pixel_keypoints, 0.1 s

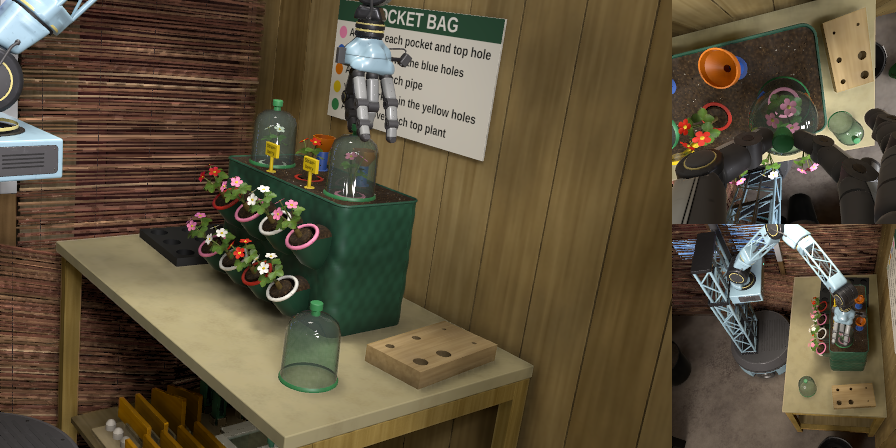R 46 -207 1672, -11 96 27, 38 29 -88, 18, tips 0 -23 175, 30 95 176, 0 19 178, -30 102 174. Camera 682, 11 -96 -27

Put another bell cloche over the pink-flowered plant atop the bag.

R528263500520348496524351504t500509497i500500500m500486495r500505497
